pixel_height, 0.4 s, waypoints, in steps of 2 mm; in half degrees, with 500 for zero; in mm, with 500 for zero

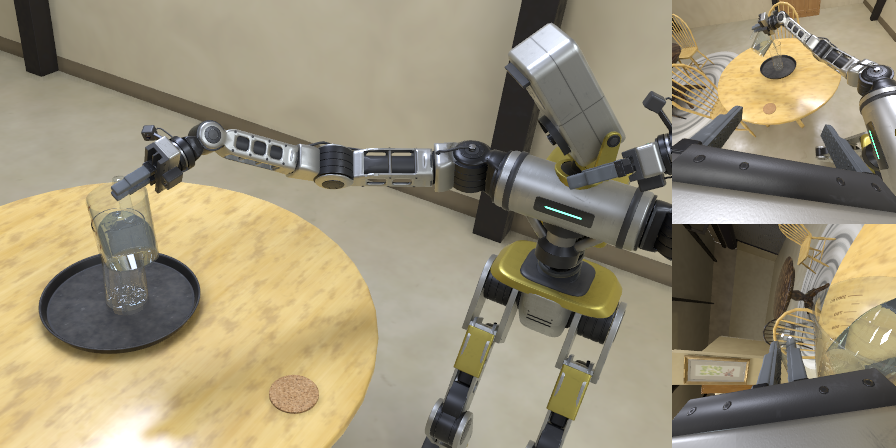R -351 717 1142, -67 22 -71, -20 87 45, 10. L 438 553 1003, -79 55 29, 52 33 79, 110. Camera 1852, 4 55 83, 100 -7 0

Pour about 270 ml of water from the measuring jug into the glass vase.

R118185571495500498490 L583177649
